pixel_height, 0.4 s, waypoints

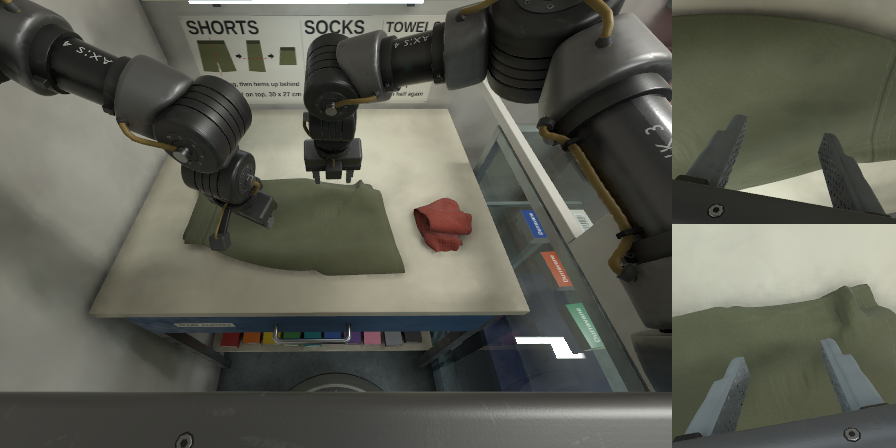R -7 469 466, -1 95 30, 100 0 4, 60. L -171 466 351, -7 94 34, -91 -20 37, 60. Base. Head 0 54. Camera 696, 0 81 58, 100 0 0

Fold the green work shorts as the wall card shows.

R300182197509498501500 L280243195519459477500 B500500500 E500500
